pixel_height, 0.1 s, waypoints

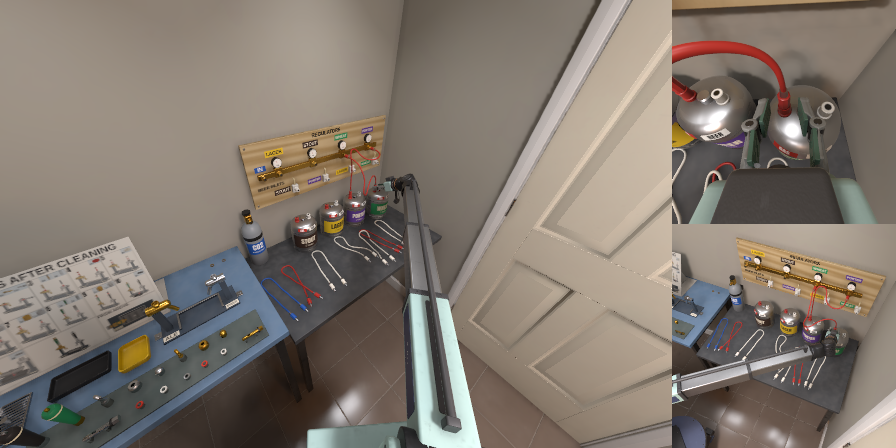R 247 648 1175, -54 48 69, 78 0 62, 36. Head -4 38. Camera 865, 0 62 79, 100 0 0

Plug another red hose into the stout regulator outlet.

R387193209480514506500 E499500
